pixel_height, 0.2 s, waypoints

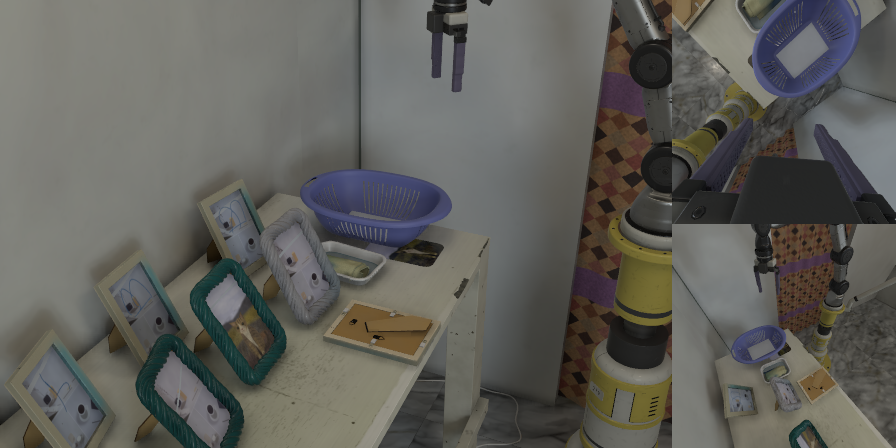R 211 543 1592, 0 100 0, -33 0 94, 80. Camera 883, -1 48 88, 100 1 0

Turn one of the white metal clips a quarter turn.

hold
